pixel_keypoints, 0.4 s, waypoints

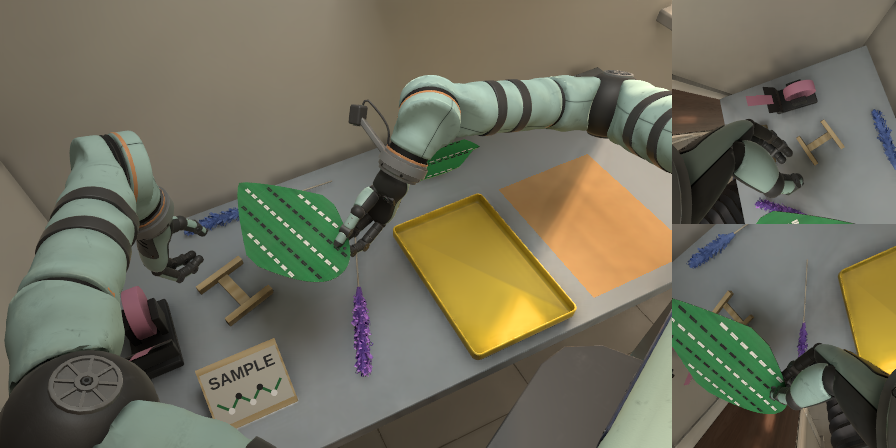R 8 24 727, -68 69 -25, 20 51 83, 0, tips 13 34 104, 18 42 105, 3 44 105. L -187 27 727, 47 -2 88, 35 -91 -21, 24, tips 12 -21 104, 18 -57 106, 4 -58 105. Base. Camera 1569, -8 -63 -77

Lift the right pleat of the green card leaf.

R574434490515519485517530485t501511497i499493498m500497499 L286537500363505500353553501t500500500i500500500m500500500 B500500500
